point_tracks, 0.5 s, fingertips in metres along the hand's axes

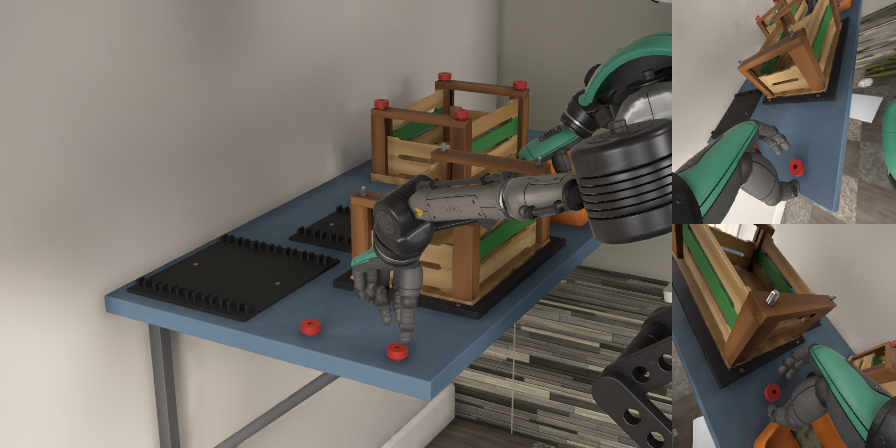R 338 -31 1853, 3 94 34, -100 1 6, 46, tips 15 16 124, 24 77 125, 6 77 125, -10 40 66, -21 39 59. L 80 127 1427, 3 94 35, 20 33 -92, 46, tips 15 -16 125, 24 -77 126, 6 -77 125, -10 -40 66, -22 -39 59. Base. Camera 667, -3 -94 -35
0: (541.2, 134.1, 1.813)
1: (559.3, 204.0, 1.851)
2: (519.1, 204.5, 1.855)
3 thumb: (0.015, 0.016, 0.124)
4 index: (0.024, 0.077, 0.125)
5 middle: (0.006, 0.077, 0.125)
6 ring: (-0.010, 0.040, 0.066)
7 little: (-0.021, 0.039, 0.059)
10: (397.4, 234.6, 1.386)
11: (404.9, 333.5, 1.397)
12: (391.7, 312.2, 1.457)
13 thumb: (0.015, -0.016, 0.125)
14 index: (0.024, -0.077, 0.126)
15 middle: (0.006, -0.077, 0.125)
16 ring: (-0.010, -0.040, 0.066)
17 little: (-0.022, -0.039, 0.059)
base: (0.000, 0.000, 0.000)

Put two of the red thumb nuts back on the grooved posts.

0: (540.7, 138.1, 1.816)
1: (557.7, 207.7, 1.855)
2: (519.5, 208.3, 1.859)
3 thumb: (0.015, 0.019, 0.124)
4 index: (0.024, 0.075, 0.125)
5 middle: (0.006, 0.074, 0.125)
10: (397.6, 243.2, 1.391)
11: (404.3, 341.1, 1.404)
12: (391.9, 320.7, 1.461)
13 thumb: (0.015, -0.019, 0.125)
14 index: (0.024, -0.073, 0.126)
15 middle: (0.006, -0.074, 0.125)
17 little: (-0.021, -0.039, 0.060)
